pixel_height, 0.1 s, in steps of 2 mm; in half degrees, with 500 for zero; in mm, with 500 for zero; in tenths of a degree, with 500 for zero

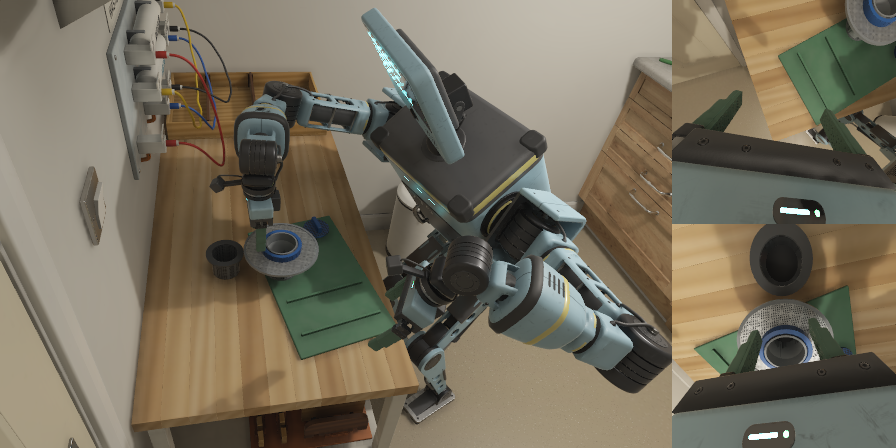R -107 779 828, -1 100 0, -23 0 97, 66. L 150 719 565, -47 87 16, 32 0 95, 110. Base. Camera 1701, 6 66 75, 100 -9 0

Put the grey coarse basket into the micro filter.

R238237455500483500460 L384317491 B500500500
